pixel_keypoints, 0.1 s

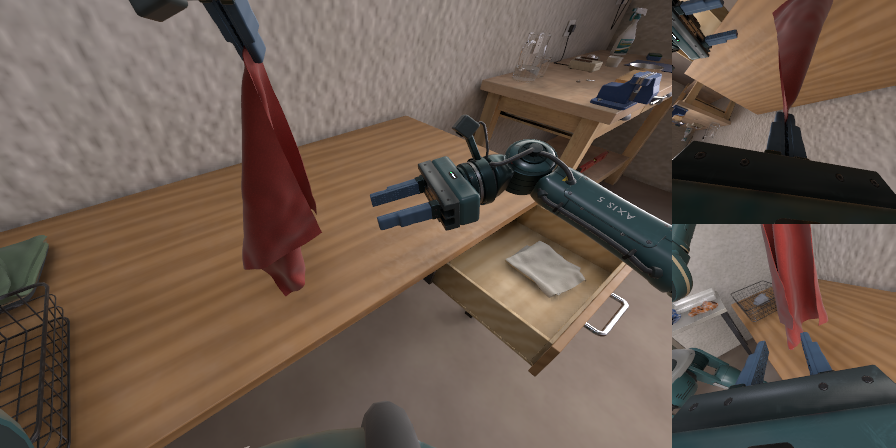R 69 -22 439, -95 28 11, -10 -65 76, 46. L -91 -189 314, 15 20 97, -98 -12 17, 2. Base. Head 9 40. Camera 1306, 0 -76 -65

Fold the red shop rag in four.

R622438519551496503538457501 L323091485407237485421238482 B500500500 E500500
